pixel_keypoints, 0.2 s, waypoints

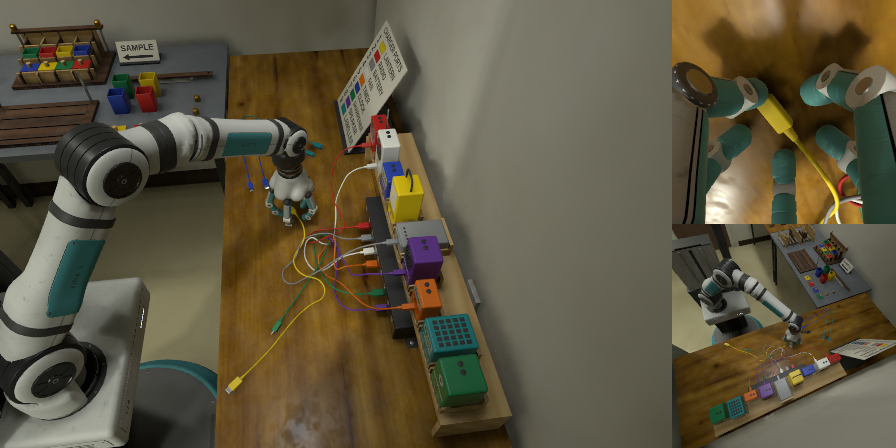R -110 -34 1167, -1 61 79, 44 71 -55, 47, tips 0 -31 146, 30 -10 147, 19 26 147, -19 26 147, -30 -10 147. Base. Camera 906, 1 -63 -78

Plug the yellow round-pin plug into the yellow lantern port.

R454434502453470500462493504t500498501i496502500m497495500r502496500l504502500 B500500500
